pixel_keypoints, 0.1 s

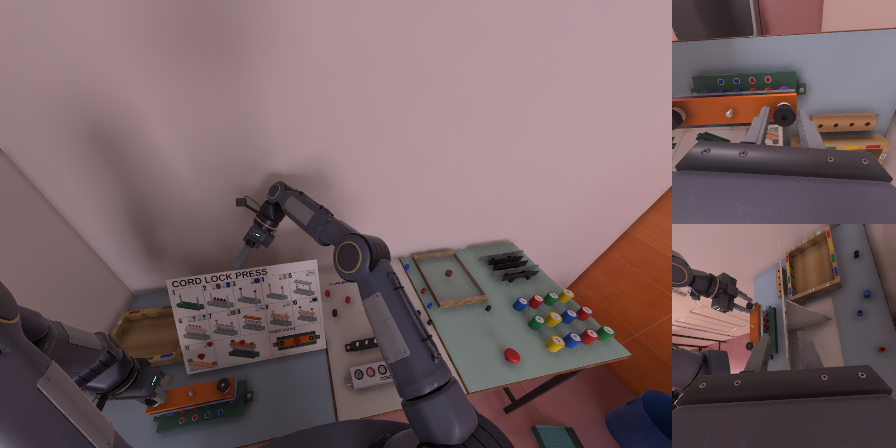R -276 105 689, -58 81 5, -16 -17 97, 36. L -437 410 571, 0 77 64, -100 3 -3, 37. Base. Camera 812, 0 -77 -64

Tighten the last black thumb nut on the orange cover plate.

R426502500 L287730500311760497321754503 B500500500
